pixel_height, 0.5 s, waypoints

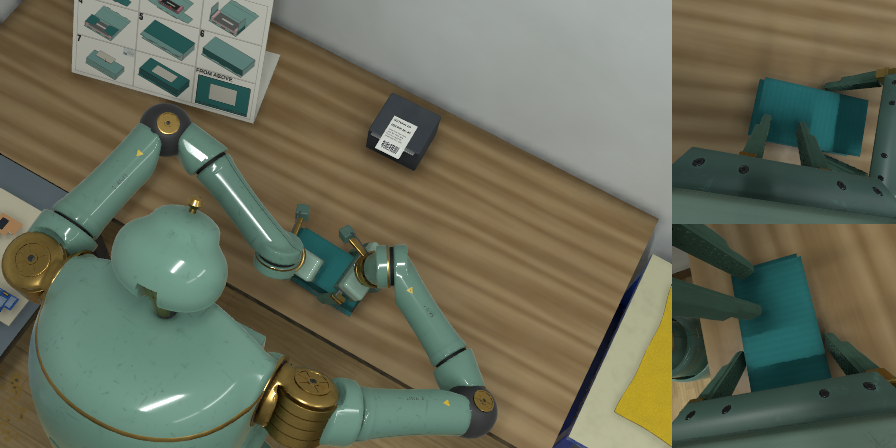R 112 1727 717, -40 88 26, 55 0 83, 108. L 38 1688 737, 24 90 36, 83 0 -55, 36. Base. Camera 1748, 5 90 43, 100 -6 0

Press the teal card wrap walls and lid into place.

R363289025492499488500 L290241060495501500479 B500500500
